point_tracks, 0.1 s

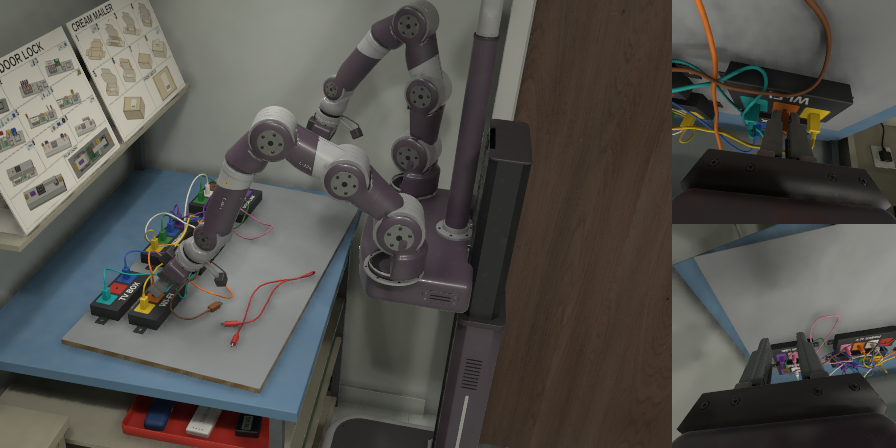R -60 -172 1988, -30 78 54, -27 48 -84, 36. L -405 146 1678, -64 56 53, -27 47 -84, 11. Base. Camera 1074, 6 -86 -51
0: (325.9, 121.2, 1.923)
1: (315.9, 155.2, 2.011)
2: (309.8, 163.6, 1.965)
10: (185.7, 259.2, 1.614)
11: (154.1, 290.8, 1.665)
12: (160.6, 283.4, 1.691)
base: (0.000, 0.000, 0.000)

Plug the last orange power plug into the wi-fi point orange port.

0: (325.7, 121.2, 1.923)
1: (315.6, 155.3, 2.011)
2: (309.6, 163.6, 1.964)
10: (185.6, 260.9, 1.617)
11: (155.6, 291.4, 1.672)
12: (159.9, 286.5, 1.689)
